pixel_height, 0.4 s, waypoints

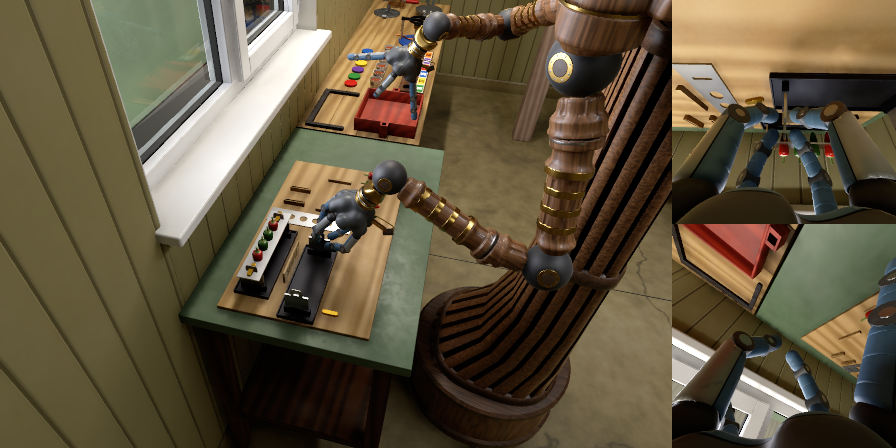R 165 728 1481, -52 83 20, -40 -3 -92, 16, tips 0 -18 179, 146 0 157, 0 18 179, -146 0 157. L -10 888 927, -53 83 15, 40 40 -82, 29, tips 0 25 179, 24 0 179, 0 -24 179, -24 0 179. Camera 981, 1 67 74, 100 -2 0

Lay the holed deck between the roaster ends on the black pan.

R379090253500500500499t500500500i500500500m500500500r500500500 L329216132502502484525t500515500i516500500m500484500r484500500
